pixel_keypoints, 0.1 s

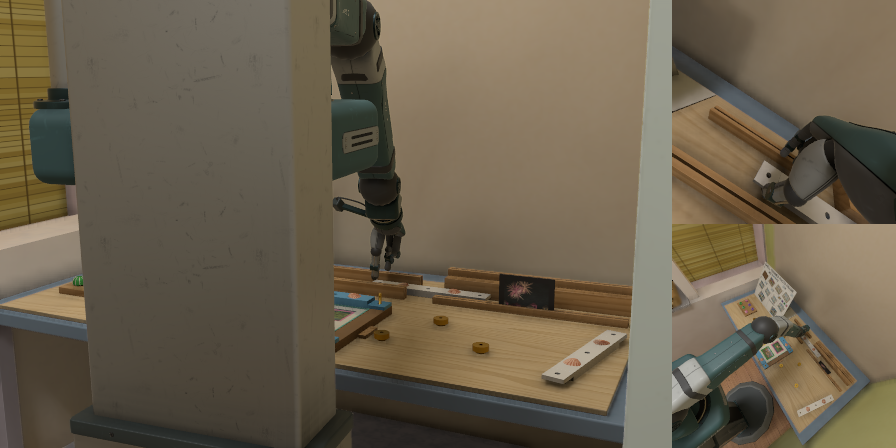R 95 92 1634, -14 94 32, 49 -22 84, 29, tips 15 16 125, 15 77 126, 6 44 73. Base. Camera 1259, -1 -98 -19

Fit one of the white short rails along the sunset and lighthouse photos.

R572483489557572486570561489t500499500i500500500m500500500 B500500500
